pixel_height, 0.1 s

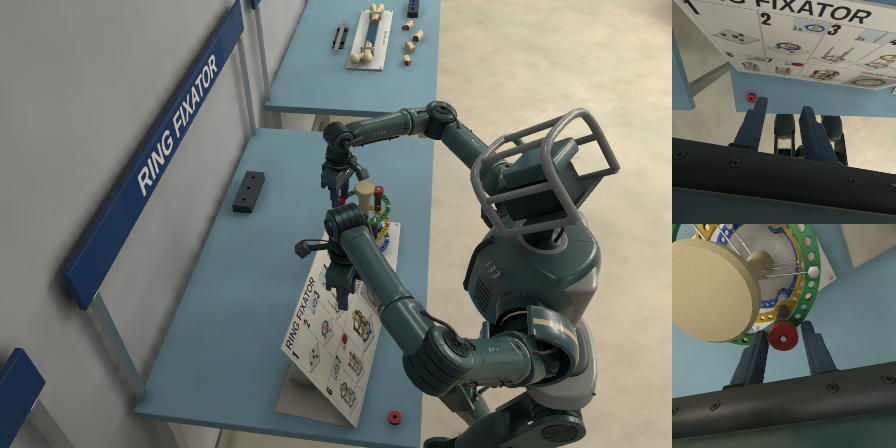R -20 1071 1211, 0 100 1, -52 0 -86, 37. L -6 944 767, 0 100 0, 33 1 94, 36. Base. Camera 1245, -2 69 72, 100 3 0

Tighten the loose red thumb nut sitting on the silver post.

R339198174499439499500 L346295302 B500500500
